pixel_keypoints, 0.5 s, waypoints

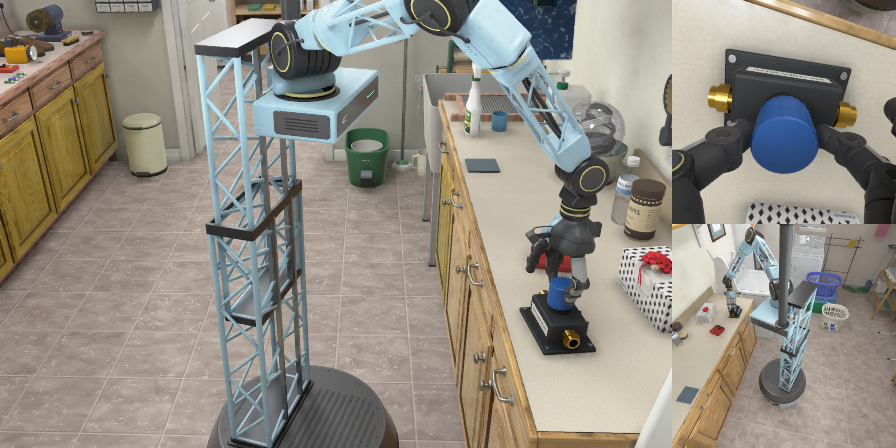R 497 137 1518, 1 88 47, -18 -46 87, 49, tips 0 -37 175, 30 94 176, 0 36 178, -30 95 176. Base. Camera 962, -2 -88 -47

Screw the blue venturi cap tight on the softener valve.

R732520501718598511731584492t500517496i500501500m500472492r500500500
